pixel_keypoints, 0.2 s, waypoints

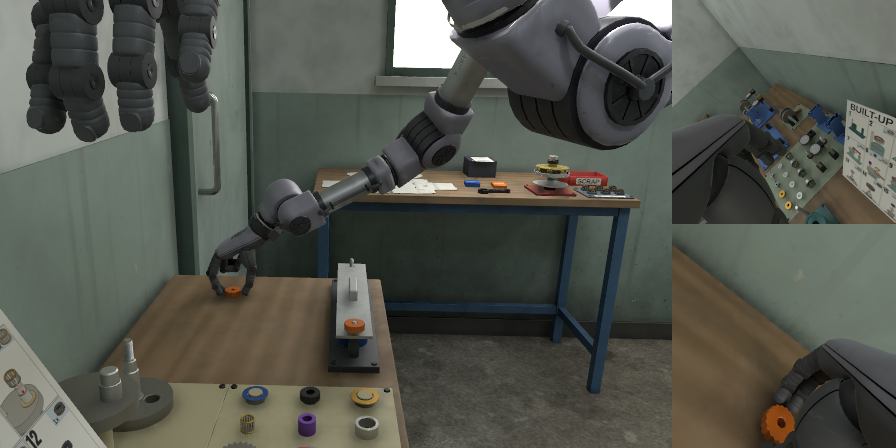R -218 137 1206, -6 96 28, -100 -6 0, 36, tips 15 22 124, 23 74 125, 5 72 125, -11 40 66, -27 38 60. L -97 -64 289, -2 96 27, 22 -26 94, 96, tips 15 12 123, 26 -105 124, 5 -106 125, -16 -106 122, -40 -102 103. Base. Camera 484, 2 -96 -27

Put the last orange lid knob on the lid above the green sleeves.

R397515500408597500386595500t500503500i500496500m500495500r500500500l500500501 L290065501360303501234322501
